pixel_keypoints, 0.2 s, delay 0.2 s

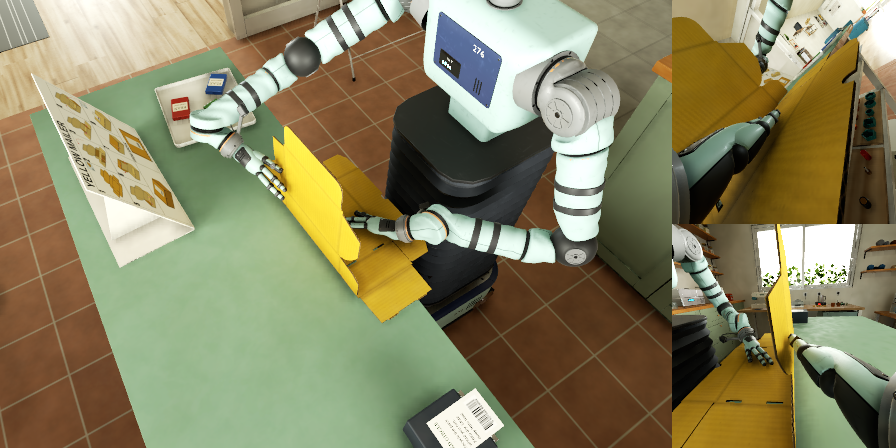R -138 -130 1144, 73 21 65, 31 75 -59, 25, tips 46 87 62, 22 121 82, 3 129 86. L 76 34 1181, -35 43 83, 92 32 22, 25, tips 47 -87 63, 22 -120 82, 3 -129 86. Base. Camera 1775, -1 -56 -83

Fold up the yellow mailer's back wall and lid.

R395390499435410499437426503t499500500i500497502m500499501 L547488505533522503524517507t500500500i500502502m503513512 B500500500
